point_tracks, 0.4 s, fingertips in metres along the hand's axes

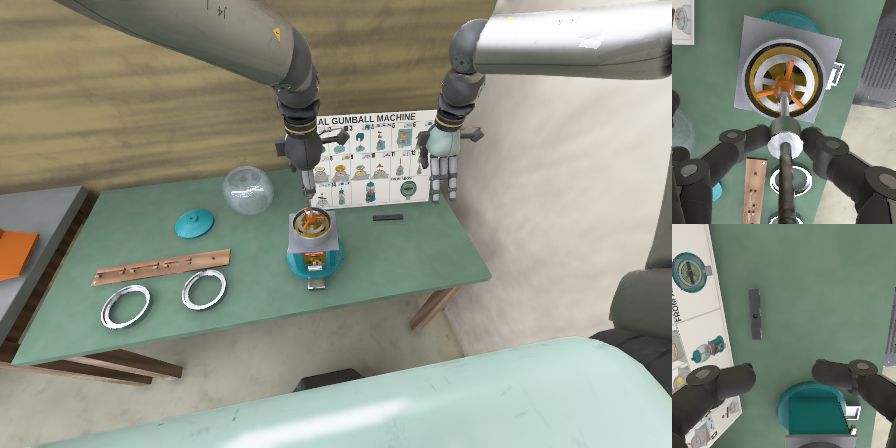R 250 -135 680, 0 60 80, 15 79 -59, 35, tips 0 -28 129, 23 99 132, 0 26 131, -23 103 129. L -66 -87 589, -1 61 79, 24 77 -59, 18, tips 0 20 145, 23 -78 145, 0 -16 146, -23 -78 145. Base. Camera 727, 0 -60 -80
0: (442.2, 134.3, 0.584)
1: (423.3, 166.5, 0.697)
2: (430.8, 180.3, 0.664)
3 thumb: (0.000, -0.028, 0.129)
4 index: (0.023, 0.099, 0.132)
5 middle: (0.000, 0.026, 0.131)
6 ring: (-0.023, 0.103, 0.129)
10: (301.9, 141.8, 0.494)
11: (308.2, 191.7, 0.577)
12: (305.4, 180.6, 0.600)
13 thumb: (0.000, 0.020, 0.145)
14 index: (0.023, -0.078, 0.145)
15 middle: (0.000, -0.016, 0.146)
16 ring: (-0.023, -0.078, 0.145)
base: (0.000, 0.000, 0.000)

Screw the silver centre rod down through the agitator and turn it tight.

0: (442.2, 134.3, 0.584)
1: (423.2, 166.4, 0.697)
2: (430.8, 180.3, 0.664)
4 index: (0.023, 0.103, 0.128)
10: (301.7, 141.9, 0.494)
11: (308.8, 192.0, 0.577)
12: (304.5, 180.6, 0.600)
13 thumb: (0.000, 0.021, 0.145)
14 index: (0.023, -0.079, 0.145)
15 middle: (0.000, -0.017, 0.146)
